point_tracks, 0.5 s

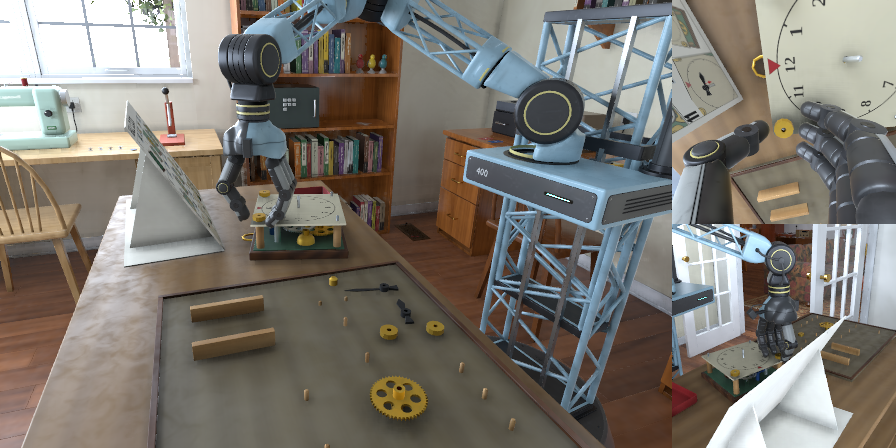R -152 -27 841, -2 93 38, 100 4 -4, 37, tips 0 -31 175, 30 29 178, 0 29 178, -30 29 178. Base. Camera 396, 2 -93 -38
0: (254.5, 148.9, 0.795)
1: (243.6, 209.0, 0.842)
2: (272.2, 210.0, 0.839)
3: (0.000, -0.031, 0.175)
4: (0.030, 0.029, 0.178)
5: (0.000, 0.029, 0.178)
6: (-0.030, 0.029, 0.178)
base: (0.000, 0.000, 0.000)

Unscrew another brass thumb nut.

0: (254.2, 146.9, 0.793)
1: (246.6, 204.9, 0.852)
2: (268.8, 210.6, 0.825)
4: (0.030, 0.028, 0.178)
5: (0.000, 0.030, 0.178)
